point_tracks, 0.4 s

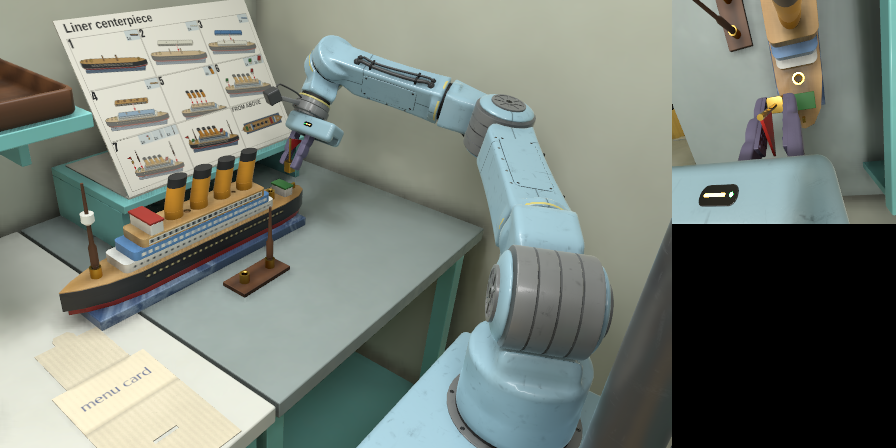R -88 -119 1075, -41 91 -1, -78 -35 52, 15. Camera 571, 6 -87 -49
0: (314.2, 99.2, 1.075)
1: (294.4, 161.3, 1.065)
2: (280.2, 155.7, 1.084)

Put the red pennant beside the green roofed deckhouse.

0: (317.4, 108.8, 1.129)
1: (295.7, 166.9, 1.124)
2: (288.0, 163.8, 1.134)
